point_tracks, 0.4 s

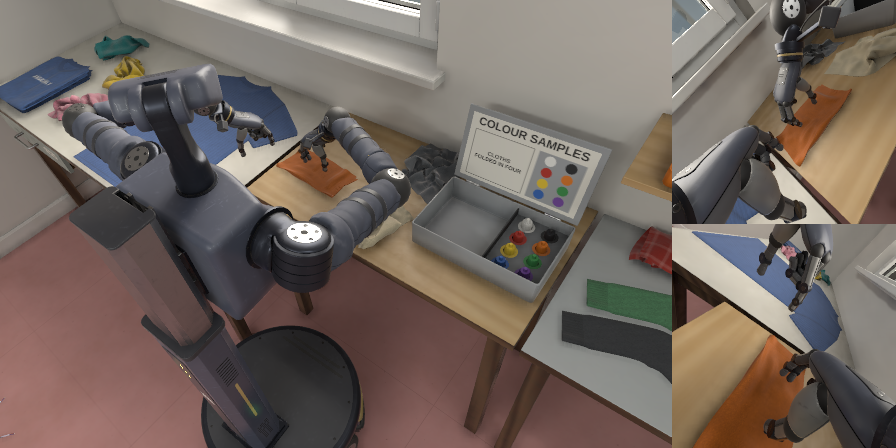R -64 -193 1478, 10 67 74, -73 -46 51, 63, tips 15 7 125, 23 86 126, 6 84 126, -10 40 66, -21 39 60. L -239 -234 1440, 12 66 74, -90 39 -21, 54, tips 15 0 124, 15 -94 126, 6 -43 74, -10 -40 66, -21 -39 59. Base. Camera 1006, -11 -66 -75
0: (309.3, 130.5, 1.390)
1: (323.9, 166.9, 1.457)
2: (305.3, 156.5, 1.499)
3: (0.015, 0.007, 0.125)
4: (0.023, 0.086, 0.126)
5: (0.006, 0.084, 0.126)
6: (-0.010, 0.040, 0.066)
7: (-0.021, 0.039, 0.060)
10: (246.7, 113.7, 1.352)
11: (245.4, 150.7, 1.433)
12: (267.9, 142.1, 1.448)
13: (0.015, 0.000, 0.124)
14: (0.015, -0.094, 0.126)
15: (0.006, -0.043, 0.074)
16: (-0.010, -0.040, 0.066)
17: (-0.021, -0.039, 0.059)
base: (0.000, 0.000, 0.000)

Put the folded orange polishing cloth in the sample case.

0: (309.6, 133.5, 1.399)
1: (323.2, 168.9, 1.468)
2: (306.6, 159.6, 1.506)
3: (0.015, 0.011, 0.125)
4: (0.023, 0.081, 0.126)
5: (0.006, 0.081, 0.126)
7: (-0.021, 0.039, 0.059)
10: (246.7, 113.7, 1.351)
11: (245.4, 150.7, 1.433)
12: (267.9, 142.1, 1.448)
14: (0.015, -0.093, 0.126)
15: (0.006, -0.044, 0.073)
16: (-0.010, -0.040, 0.065)
base: (0.000, 0.000, -0.001)
